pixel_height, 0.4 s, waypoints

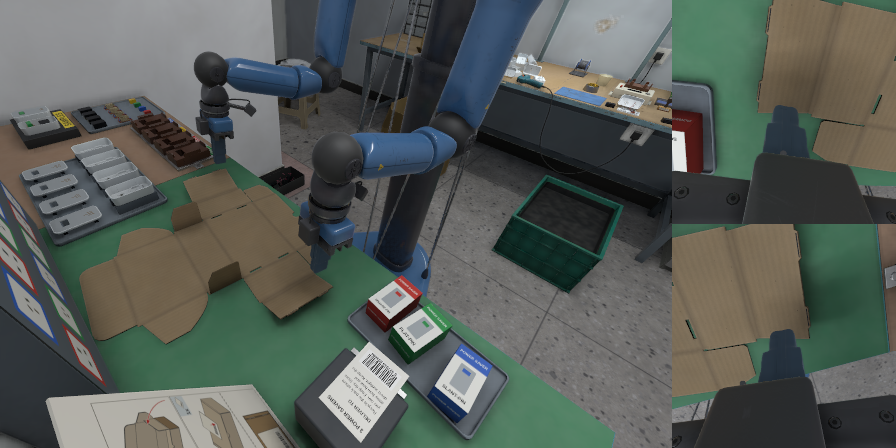R -292 455 744, -9 99 -7, -62 0 78, 0. L -5 454 382, -9 99 -7, -62 0 78, 0. Base. Camera 542, 4 67 74, 100 -6 0

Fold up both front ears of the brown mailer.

R243158089489500513500 L328239090490500512500 B499501500
